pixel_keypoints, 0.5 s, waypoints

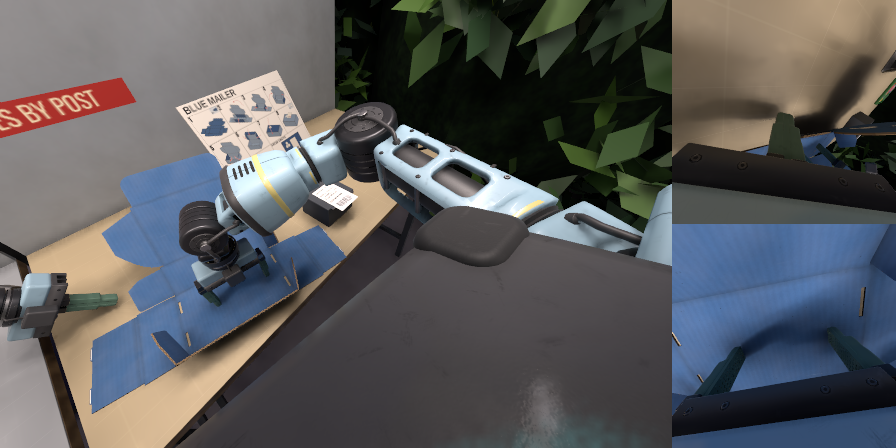R -223 145 532, 0 67 75, 78 -46 42, 110. L -506 169 500, 53 18 83, 42 -91 -7, 0. Base. Head -40 48. Camera 508, 0 -67 -74

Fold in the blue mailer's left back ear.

R390553522381617519433571517 L208601546293589535289603535 B500500500 E500500
